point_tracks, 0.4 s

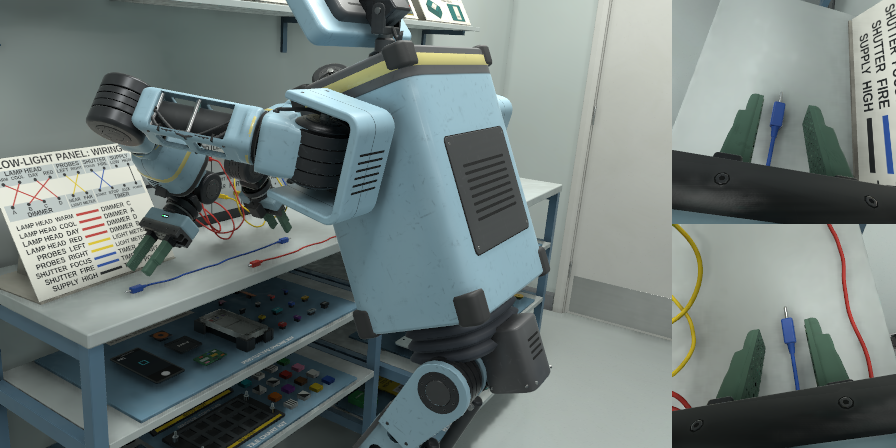R -138 2 1590, 31 64 70, 81 21 -55, 36. L -381 82 1264, -46 79 -41, -81 -19 55, 36. Base. Camera 1338, 5 -96 -27
0: (259.5, 191.1, 1.506)
1: (270.3, 221.6, 1.606)
2: (287.5, 226.4, 1.575)
10: (174.6, 217.0, 1.314)
11: (131.0, 261.9, 1.280)
12: (149.5, 268.4, 1.249)
base: (0.000, 0.000, 0.000)

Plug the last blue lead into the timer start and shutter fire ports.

0: (261.3, 199.4, 1.518)
1: (274.5, 229.8, 1.614)
2: (287.4, 233.6, 1.589)
10: (172.9, 227.7, 1.313)
11: (131.1, 273.5, 1.276)
12: (145.2, 278.7, 1.252)
